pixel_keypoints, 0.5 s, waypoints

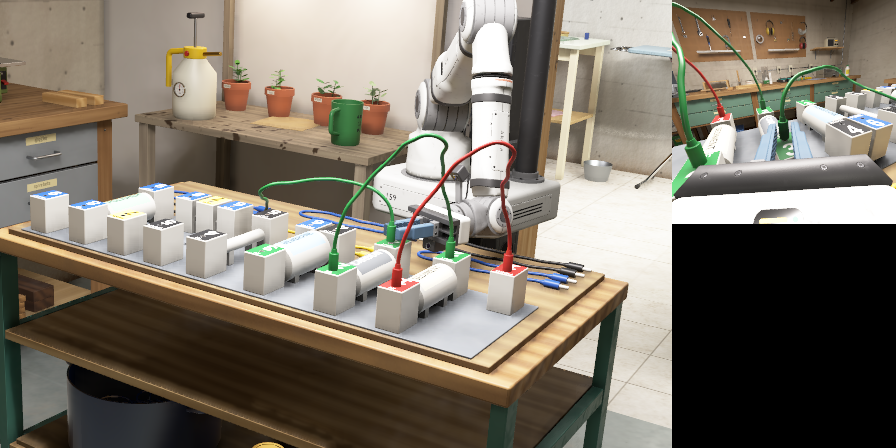R 102 12 1646, -79 12 -60, -61 -26 75, 20. Base. Camera 1424, 6 -96 -28

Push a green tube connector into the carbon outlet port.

R609469491566502494548492497 B500500500
